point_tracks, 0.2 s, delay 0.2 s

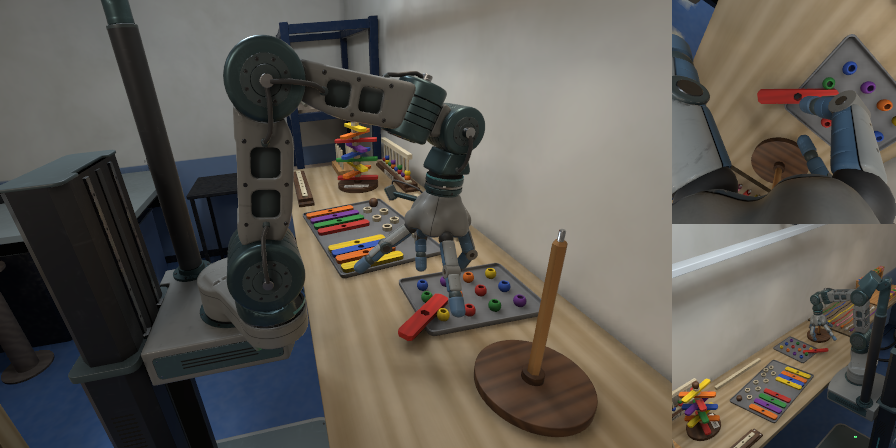R 168 93 651, -4 92 40, 100 0 9, 149, tips 0 -126 136, 41 0 158, 0 41 158, -128 0 134. Base. Camera 498, -8 -91 -42
0: (437.7, 212.6, 0.604)
1: (381.9, 274.3, 0.643)
2: (472.0, 273.5, 0.659)
3: (0.000, -0.126, 0.136)
4: (0.041, 0.000, 0.158)
5: (0.000, 0.041, 0.158)
6: (-0.128, 0.000, 0.134)
base: (0.000, 0.000, 0.000)

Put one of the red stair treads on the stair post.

0: (429.7, 238.7, 0.634)
1: (375.7, 295.3, 0.673)
2: (461.8, 295.2, 0.691)
3: (0.000, -0.126, 0.135)
5: (0.000, 0.042, 0.158)
